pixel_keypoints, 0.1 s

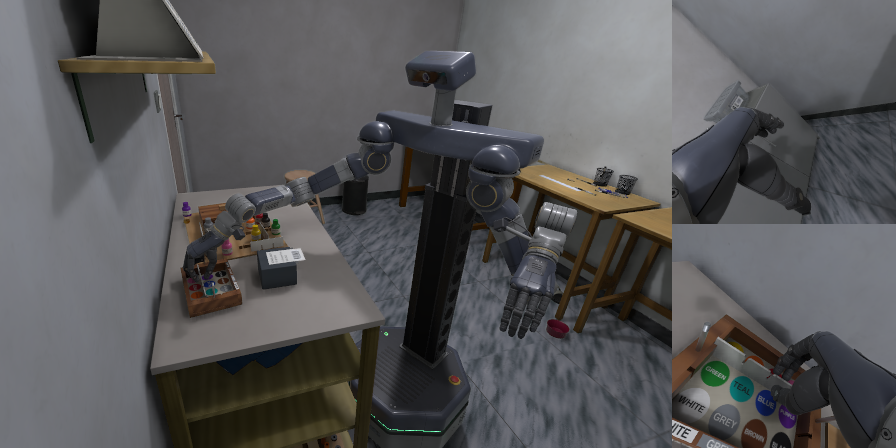R -404 155 1089, -14 92 37, -88 6 -48, 12, tips 15 33 124, 24 60 125, 7 60 125, -10 42 58, -22 40 52. L 378 200 778, -15 95 28, 57 -15 81, 96, tips 15 12 123, 21 -106 124, 4 -106 125, -13 -107 122, -28 -104 102. Base. Camera 680, 3 -90 -44

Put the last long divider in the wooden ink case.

R364509493371563495357565491t500499500i500501500m500501500r500497504l501499506 L690561500 B500500500
